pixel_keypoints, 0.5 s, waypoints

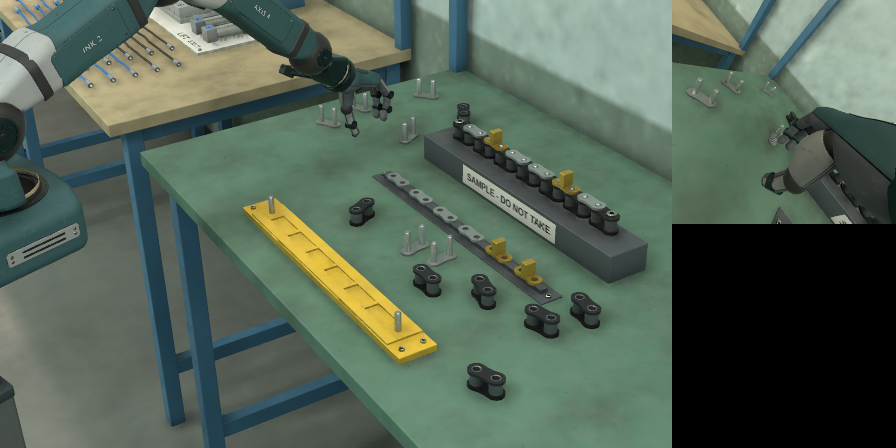R 58 -193 2074, 17 79 59, 69 -53 50, 50, tips 15 14 124, 21 79 125, 4 79 125. Base. Camera 950, -5 -86 -50

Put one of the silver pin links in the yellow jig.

R520261500516359499543331501t500500500i500500500m500500500 B535500500
